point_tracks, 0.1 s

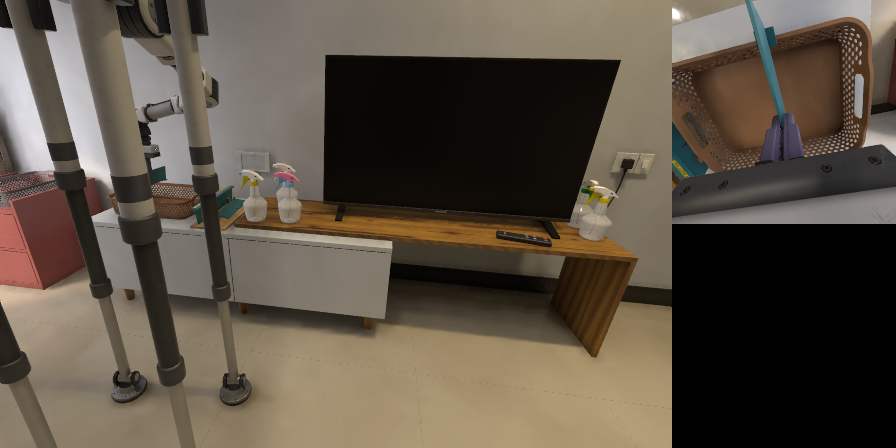R -776 -205 1353, -3 93 38, -99 -8 12, 2. Base. Camera 905, 3 -93 -38
0: (141.3, 143.8, 1.308)
1: (149.4, 173.5, 1.352)
2: (144.4, 173.2, 1.355)
base: (0.000, 0.000, 0.000)

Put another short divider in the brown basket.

0: (136.5, 143.4, 1.308)
1: (144.4, 173.1, 1.352)
2: (139.9, 172.8, 1.355)
